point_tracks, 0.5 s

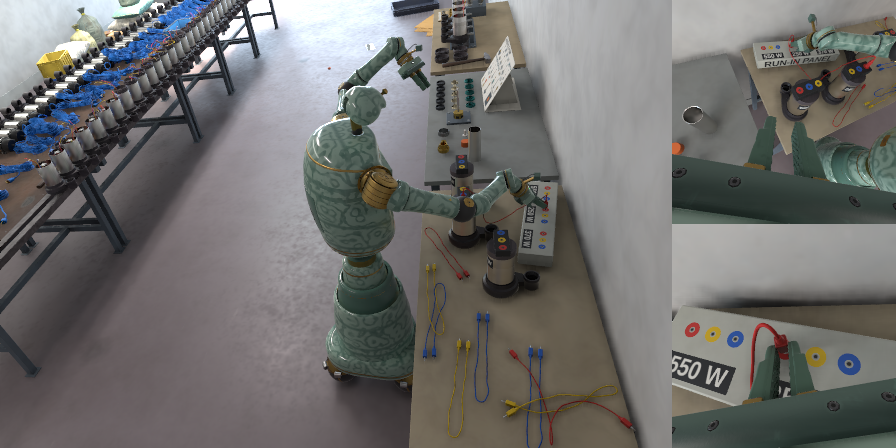R 817 -79 2073, 82 42 39, 7 60 -80, 12. L 375 -580 2199, 61 79 0, -69 53 -50, 19. Base. Camera 1428, -17 -78 -61
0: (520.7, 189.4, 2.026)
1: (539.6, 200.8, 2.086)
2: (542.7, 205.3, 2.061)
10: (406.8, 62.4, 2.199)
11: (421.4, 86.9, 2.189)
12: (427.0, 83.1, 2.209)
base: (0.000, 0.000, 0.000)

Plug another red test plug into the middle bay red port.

0: (520.6, 190.4, 2.028)
1: (540.1, 202.6, 2.083)
2: (542.0, 205.4, 2.067)
10: (406.8, 62.4, 2.199)
11: (421.4, 86.9, 2.189)
12: (427.0, 83.2, 2.209)
